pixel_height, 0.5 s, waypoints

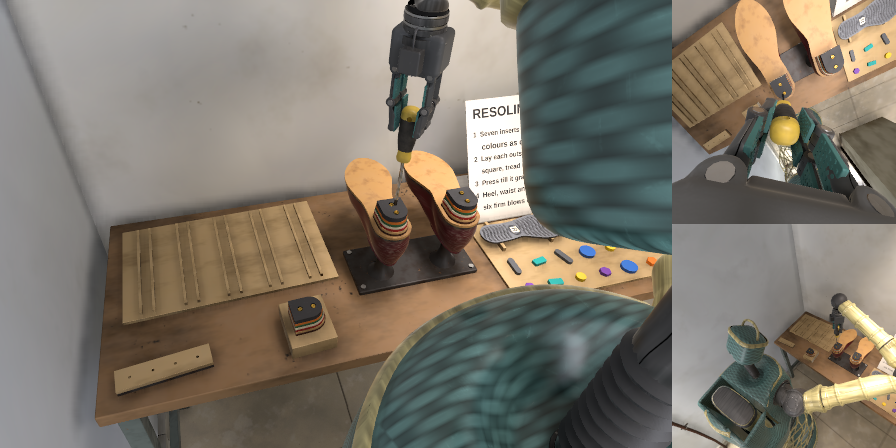R 136 409 709, 0 100 -1, 88 0 -48, 30. Base. Camera 822, 2 67 74, 100 -3 0

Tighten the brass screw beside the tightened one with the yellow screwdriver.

R410122407500388499470 B501500500
